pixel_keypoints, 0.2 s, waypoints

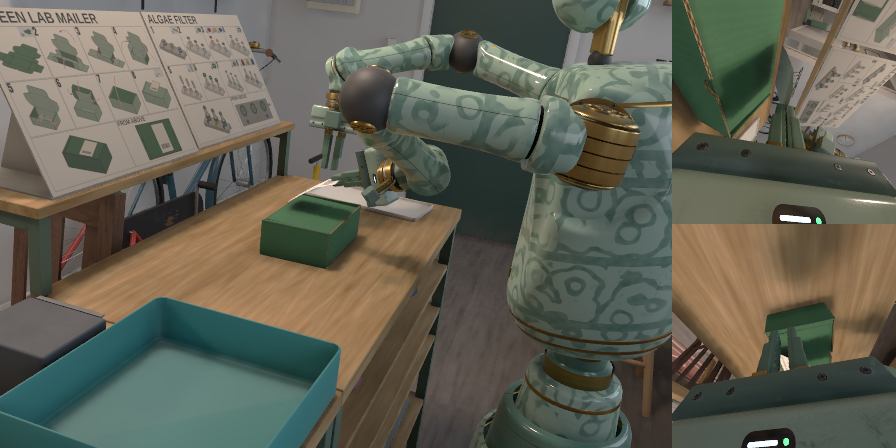R -14 -132 1461, -18 98 13, 94 21 -26, 11. L 6 -89 1338, -76 4 64, -23 -95 -21, 0. Base. Camera 1321, 11 -94 -32

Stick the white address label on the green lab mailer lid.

R492338471476419472490424472 L549431502501436503502445502 B500500500
